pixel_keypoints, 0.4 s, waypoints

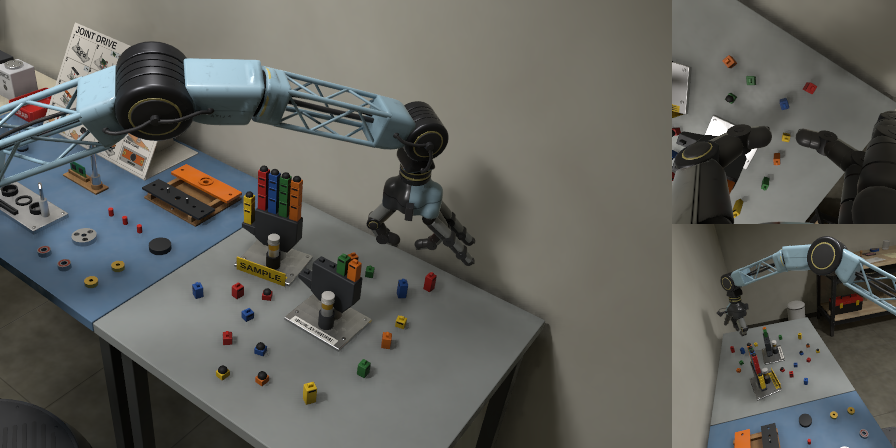R 144 42 1462, -2 75 67, 98 14 -14, 29, tips 0 -27 158, 30 122 159, 0 25 160, -30 124 157. Base. Camera 1022, 7 -81 -58

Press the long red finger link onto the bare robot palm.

R591489545579546549601560536t500500500i500503497m500500500r500501499 B500500500
